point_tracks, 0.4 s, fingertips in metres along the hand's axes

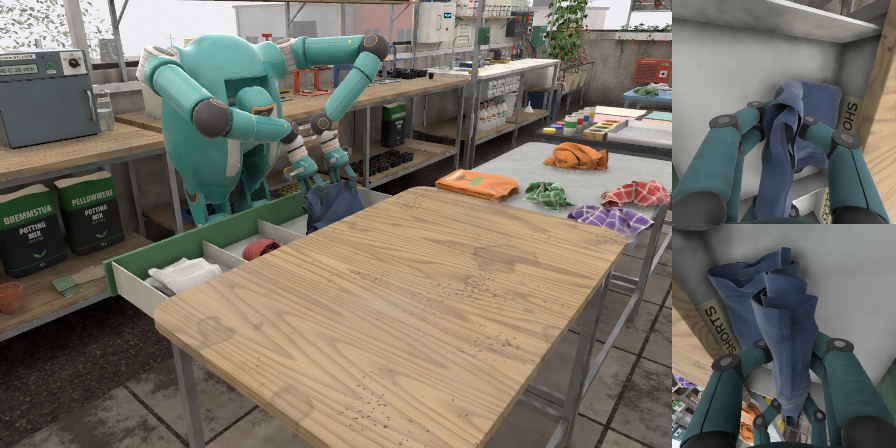R -50 -71 1496, 42 88 22, -64 11 76, 0, tips 0 -9 144, 12 7 146, -12 8 145. L 41 -108 1582, 37 90 22, 67 -10 -73, 4, tips 0 12 144, 12 -10 145, -12 -9 145. Base. Camera 1317, -1 -92 -39
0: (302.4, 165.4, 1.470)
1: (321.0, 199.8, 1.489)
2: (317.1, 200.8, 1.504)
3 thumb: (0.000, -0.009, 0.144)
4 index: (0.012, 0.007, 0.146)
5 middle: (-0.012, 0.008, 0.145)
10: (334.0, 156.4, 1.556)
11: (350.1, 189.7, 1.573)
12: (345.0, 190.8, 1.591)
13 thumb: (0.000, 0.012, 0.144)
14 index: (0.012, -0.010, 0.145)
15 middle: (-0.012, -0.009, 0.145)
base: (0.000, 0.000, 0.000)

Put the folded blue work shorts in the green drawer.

0: (298.8, 168.0, 1.484)
1: (316.2, 202.5, 1.507)
2: (312.3, 203.2, 1.522)
3 thumb: (0.000, 0.013, 0.132)
4 index: (0.012, -0.010, 0.137)
5 middle: (-0.012, -0.009, 0.137)
10: (330.2, 159.0, 1.572)
11: (345.1, 192.2, 1.593)
12: (341.0, 193.0, 1.608)
13 thumb: (0.000, -0.008, 0.133)
14 index: (0.012, 0.005, 0.138)
15 middle: (-0.012, 0.004, 0.138)
